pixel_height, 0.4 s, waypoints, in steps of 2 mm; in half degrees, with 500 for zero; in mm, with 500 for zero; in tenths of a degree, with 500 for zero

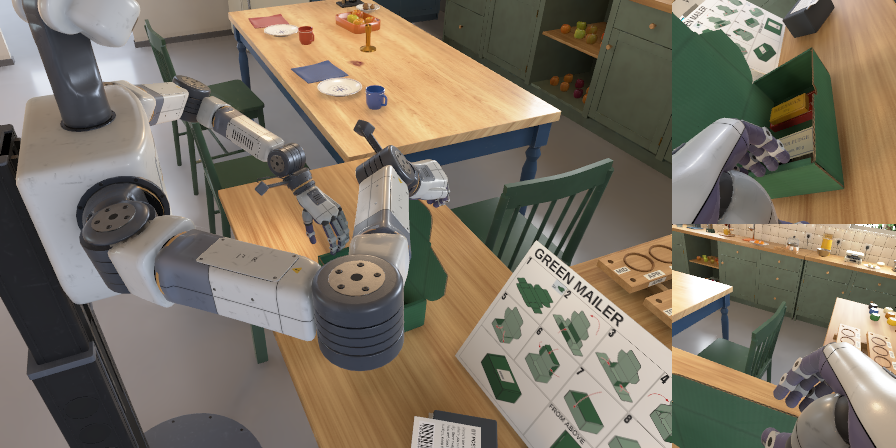R 142 589 880, -7 85 52, 90 -17 41, 28, tips 15 25 125, 21 68 126, 4 68 126, -12 69 121, -27 71 109. L -45 831 1026, 10 99 -10, -72 14 68, 60, tips 15 -10 125, 21 -85 126, 4 -85 126, -12 -85 122, -27 -87 109. Base. Camera 1700, -1 60 80, 100 2 0

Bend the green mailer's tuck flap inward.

R417199537500500500499t500500499i500500500m500499500r500500500l500500500 L323246430500500500501t500500500i500500500m500500500r500500500 B500500500
